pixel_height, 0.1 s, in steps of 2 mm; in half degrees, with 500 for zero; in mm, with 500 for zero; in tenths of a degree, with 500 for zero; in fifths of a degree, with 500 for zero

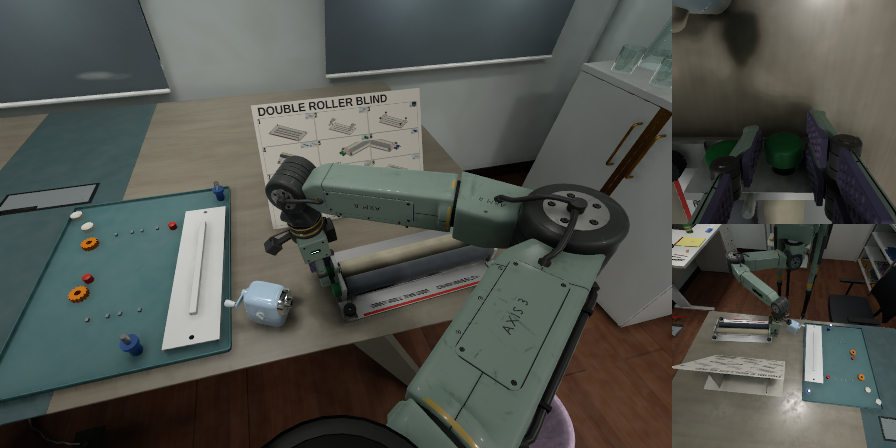R -30 557 418, 15 99 5, -29 0 96, 34. Base. Head 2 45. Camera 1343, 0 70 71, 100 0 0

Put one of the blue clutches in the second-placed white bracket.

R319271393499500504500 B500500500 E501500
